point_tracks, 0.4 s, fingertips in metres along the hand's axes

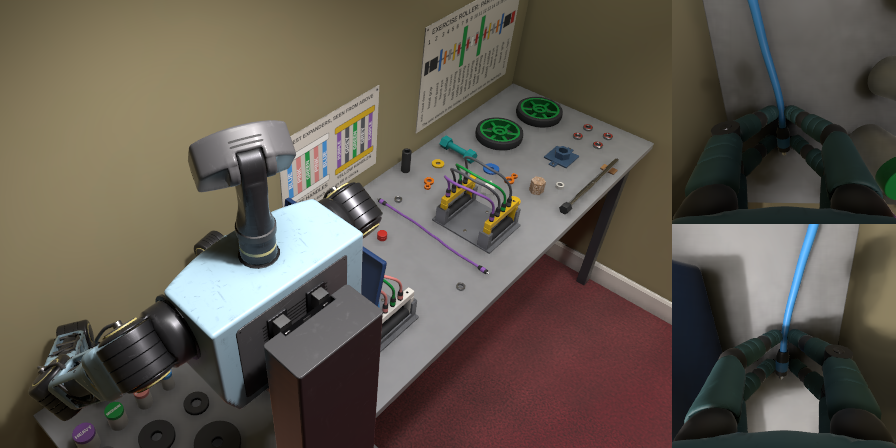R -326 224 1858, -3 74 67, -71 -48 51, 4, tips 18 -9 133, 19 11 133, -19 12 131, -19 -17 131. L -582 410 1662, 2 71 71, 72 48 -50, 5, tips 19 8 132, 19 -13 132, -19 -15 131, -19 15 131. Base. Camera 1447, 0 -73 -68
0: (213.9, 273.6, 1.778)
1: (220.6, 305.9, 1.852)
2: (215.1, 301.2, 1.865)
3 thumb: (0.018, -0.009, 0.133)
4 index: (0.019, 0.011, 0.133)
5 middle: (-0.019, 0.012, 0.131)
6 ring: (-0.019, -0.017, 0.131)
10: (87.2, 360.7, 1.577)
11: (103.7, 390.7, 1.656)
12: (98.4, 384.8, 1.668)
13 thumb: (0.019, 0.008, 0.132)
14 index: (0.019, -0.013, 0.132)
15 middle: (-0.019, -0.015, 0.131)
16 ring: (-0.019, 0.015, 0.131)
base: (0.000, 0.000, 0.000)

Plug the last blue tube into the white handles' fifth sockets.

0: (214.4, 274.4, 1.781)
1: (220.2, 306.3, 1.856)
2: (215.7, 302.3, 1.866)
3 thumb: (0.018, 0.019, 0.115)
4 index: (0.019, -0.029, 0.104)
5 middle: (-0.019, -0.026, 0.106)
6 ring: (-0.019, 0.022, 0.107)
10: (87.2, 361.7, 1.578)
11: (103.5, 391.1, 1.658)
12: (99.2, 386.3, 1.668)
13 thumb: (0.019, -0.016, 0.119)
14 index: (0.019, 0.020, 0.113)
15 middle: (-0.019, 0.016, 0.114)
16 ring: (-0.019, -0.015, 0.114)
